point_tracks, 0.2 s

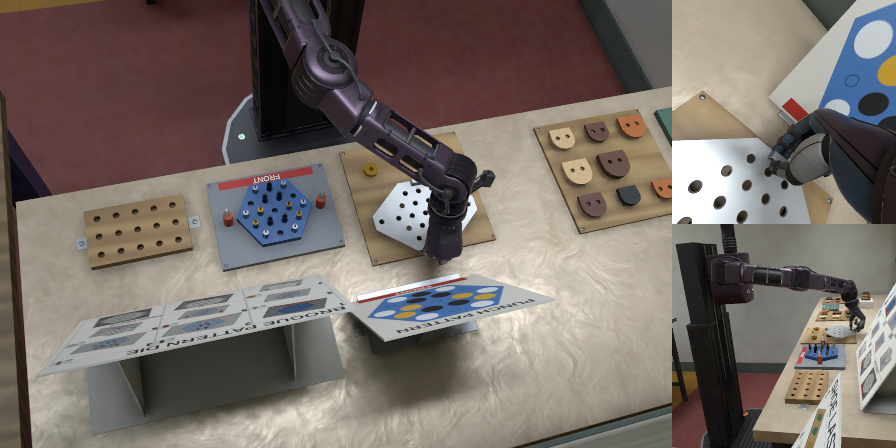R 189 34 1191, -17 8 98, 21 98 -4, 7, tips 13 29 104, 19 48 105, 5 50 105, -8 34 51, -17 34 46. Base. Camera 1908, 9 -42 -90
0: (460.5, 237.5, 1.073)
1: (435.4, 233.9, 1.192)
2: (438.5, 248.2, 1.191)
3: (0.013, 0.029, 0.104)
4: (0.019, 0.048, 0.105)
5: (0.005, 0.050, 0.105)
6: (-0.008, 0.034, 0.051)
7: (-0.017, 0.034, 0.046)
base: (0.000, 0.000, 0.000)

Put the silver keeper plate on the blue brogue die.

0: (460.4, 237.6, 1.073)
1: (435.6, 235.7, 1.191)
2: (437.9, 246.3, 1.191)
3: (0.015, 0.047, 0.098)
4: (0.018, 0.040, 0.102)
5: (0.004, 0.043, 0.101)
6: (-0.008, 0.034, 0.049)
7: (-0.017, 0.034, 0.044)
